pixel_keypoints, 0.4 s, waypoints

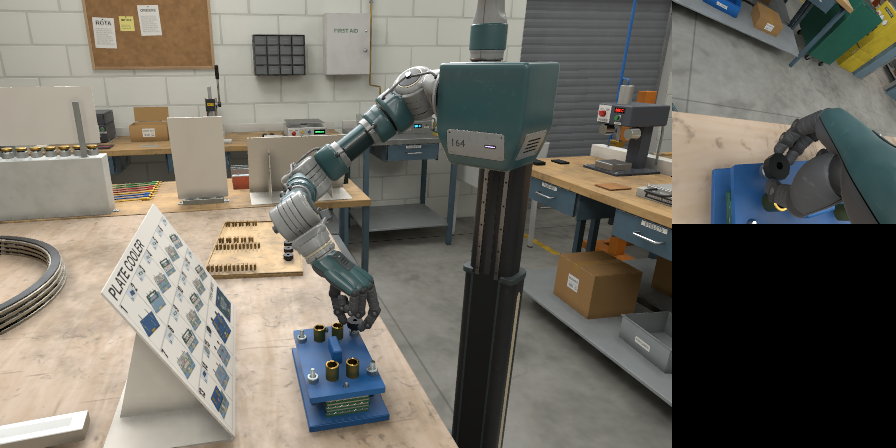R 31 179 888, 0 96 29, 94 10 -34, 25, tips 16 29 124, 24 72 125, 6 67 125, -10 40 66, -21 39 59. Base. Camera 545, 0 -95 -32

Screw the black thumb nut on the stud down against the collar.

R515551504511636506520644501t501518494i499489497m499491496r500500495l501500497
